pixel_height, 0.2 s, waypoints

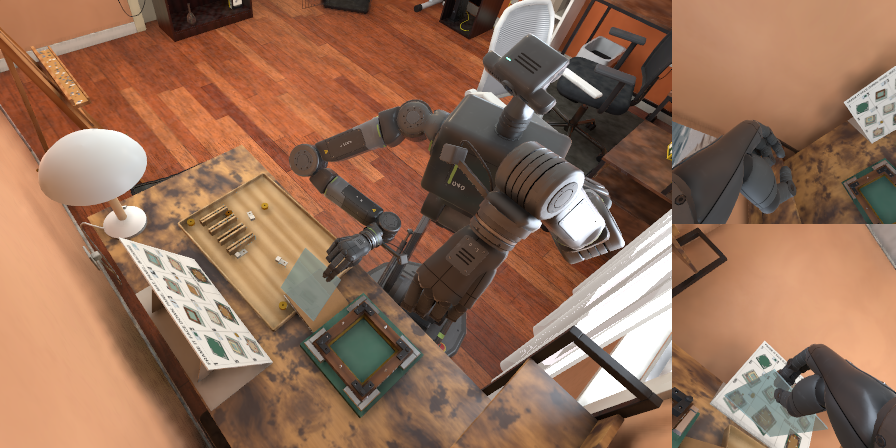R 63 957 526, -68 56 -47, -37 -82 -45, 0, tips 15 40 123, 23 53 125, 8 51 125, -10 43 56, -22 42 51. L 174 524 259, 0 100 0, 75 0 66, 6, tips 17 -32 106, 18 -62 108, 6 -43 74, -10 -41 66, -22 -39 59. Base. Camera 1145, 7 81 59, 100 -8 0

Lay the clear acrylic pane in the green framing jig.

R341286189501499500500t500520492i498490496m498490494r500500500l500500500 L425297620500500500499t500500501i500500500m500500500r500500500l500500500 B500500500
